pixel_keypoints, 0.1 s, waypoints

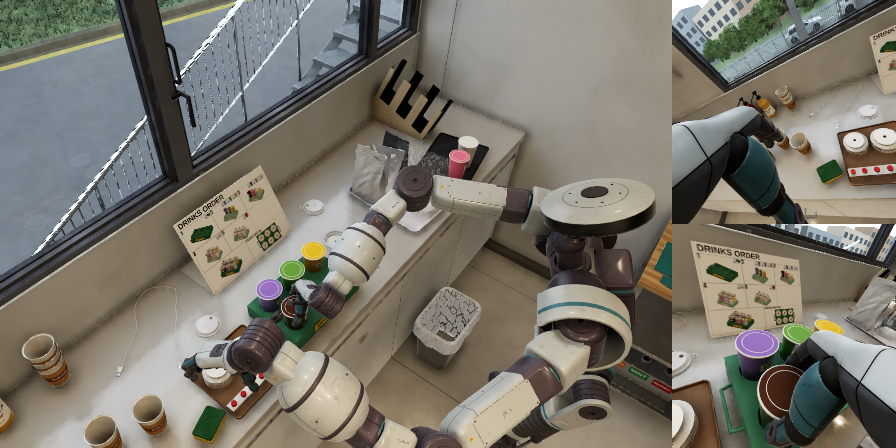R -134 279 1776, -35 66 66, -8 -73 68, 75, tips 22 9 153, 30 105 154, 6 104 154. L -260 359 1271, -1 71 71, 96 20 -19, 119, tips 22 14 152, 30 -130 154, 6 -130 154. Base. Camera 1579, 1 -71 -71

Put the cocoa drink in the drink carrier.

R470595500459646499458607502t500498500i500502500m500502500 L381687500416740500361717500 B500500500
